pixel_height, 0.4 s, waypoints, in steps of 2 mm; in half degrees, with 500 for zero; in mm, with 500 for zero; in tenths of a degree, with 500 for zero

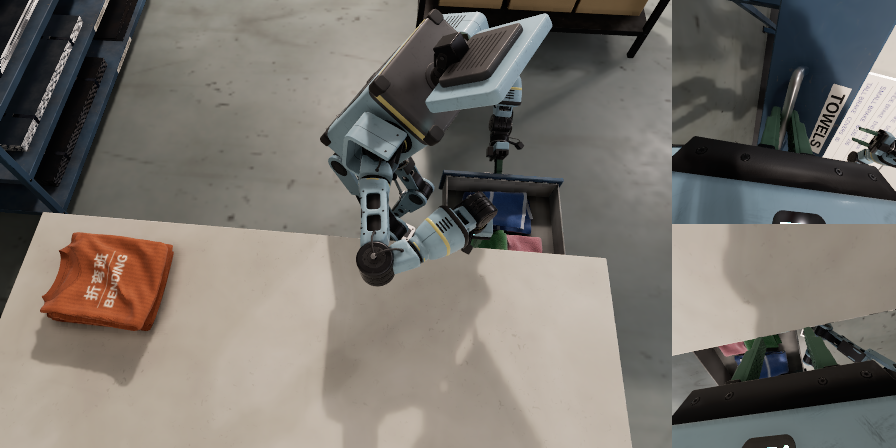R 344 1448 674, 0 100 0, -100 0 10, 54. L 568 1734 1080, -8 33 -94, -3 -94 -33, 12. Base. Camera 2418, -2 89 46, 100 3 0

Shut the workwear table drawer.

R459249486499500501500 L497176342500500500494 B500500500
